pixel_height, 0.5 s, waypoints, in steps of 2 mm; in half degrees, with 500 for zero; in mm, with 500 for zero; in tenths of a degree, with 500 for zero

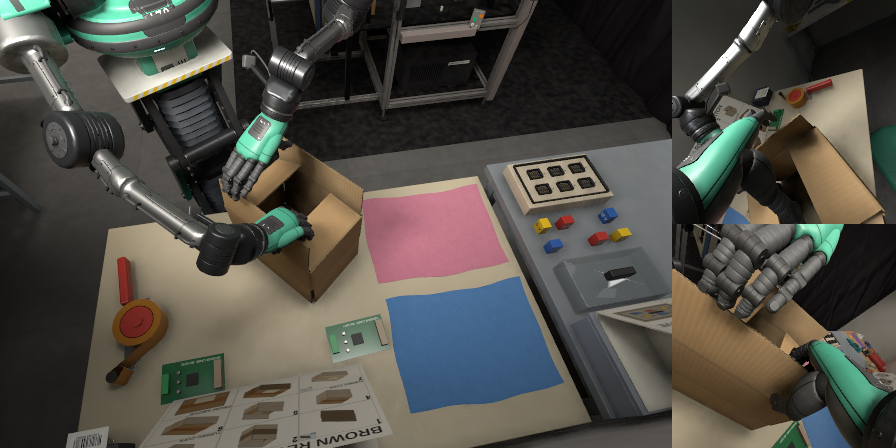R -103 682 367, 10 99 11, 62 -15 77, 34, tips 15 24 124, 21 72 125, 4 73 125, -13 69 122, -28 79 109. L -156 615 497, 1 100 1, 68 -1 73, 96, tips 14 36 107, 21 -130 107, 4 -130 109, -13 -131 105, -30 -122 86. Base. Camera 1711, 0 86 51, 100 0 0

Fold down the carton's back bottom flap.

R281234531488492509496t500502500i500498500m500497500r500500500l500494500 L260169548t500500500i500500500m500500500r500501501l499498497 B500500500
